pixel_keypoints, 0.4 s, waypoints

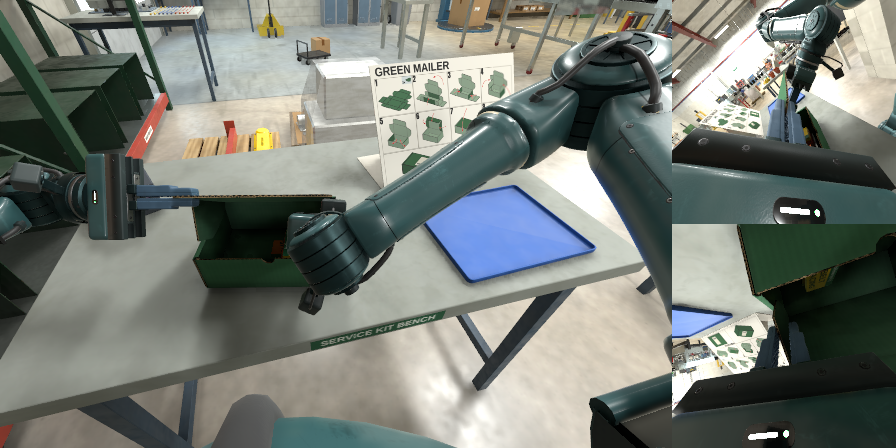R -4 0 488, 1 -14 99, -100 -7 0, 16. L -202 -36 402, 100 0 -2, 1 100 5, 2. Base. Camera 1250, 0 -75 -66

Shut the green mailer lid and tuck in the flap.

R506509420515498443493499442 L265460502352471502351452503 B500500500
